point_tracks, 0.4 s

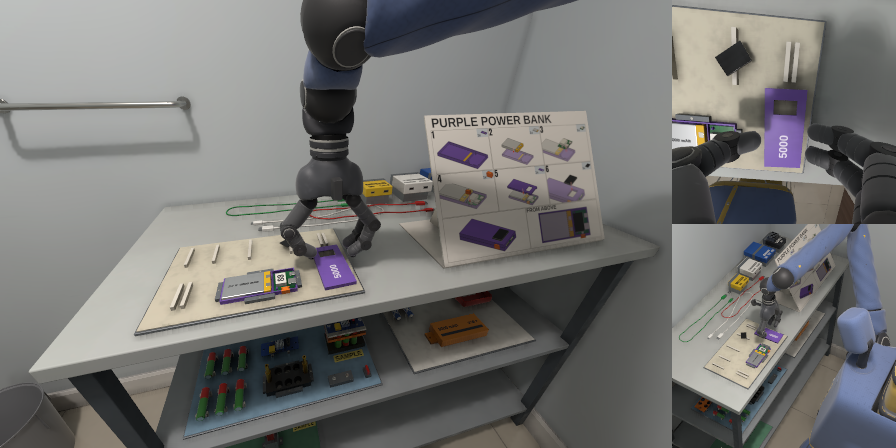R -9 51 477, 1 89 46, 96 -13 24, 54, tips 0 -39 163, 15 37 165, -15 37 165. Base. Head -14 28. Camera 313, 0 -88 -47
0: (329.1, 189.6, 0.421)
1: (310.9, 253.1, 0.468)
2: (348.9, 247.0, 0.486)
3: (0.000, -0.039, 0.163)
4: (0.015, 0.037, 0.165)
5: (-0.015, 0.037, 0.165)
base: (0.000, 0.000, 0.000)
head: (-0.244, 0.488)

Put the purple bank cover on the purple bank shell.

0: (328.9, 191.6, 0.422)
1: (310.7, 254.7, 0.469)
2: (348.8, 248.1, 0.488)
5: (-0.015, 0.038, 0.165)
